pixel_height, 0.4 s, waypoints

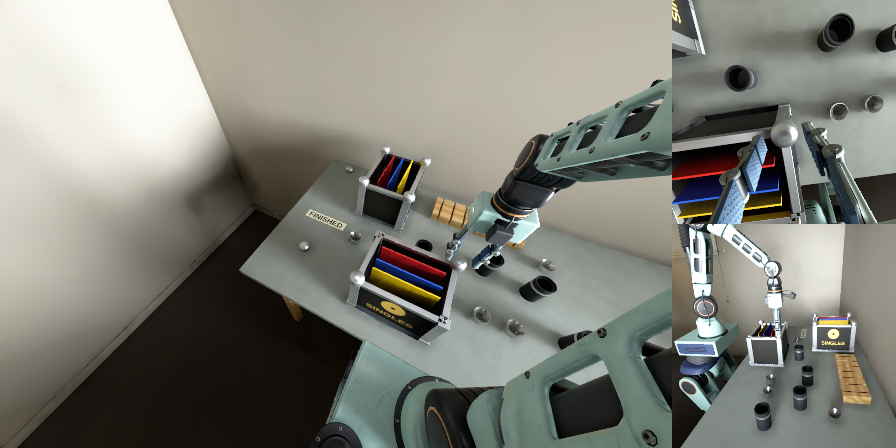R 317 484 277, 0 100 0, 93 0 -37, 52. Base. Head 28 52. Camera 698, 0 79 62, 100 0 0

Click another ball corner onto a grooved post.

R446241251500491500508 B500500500
